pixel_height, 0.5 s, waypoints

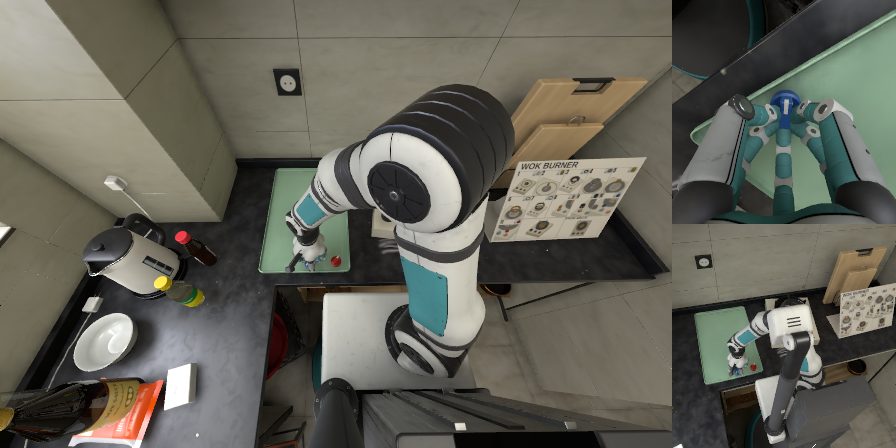R -82 725 312, 0 100 0, -11 0 99, 8, tips 0 -17 144, 17 -1 143, 9 7 145, -5 6 143, -7 -7 146. Base. Camera 759, 0 85 53, 100 0 0

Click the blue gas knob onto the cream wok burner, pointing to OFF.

R314241082512539514492t500508496i484496492m483486486r510489491l517518485 B500500500
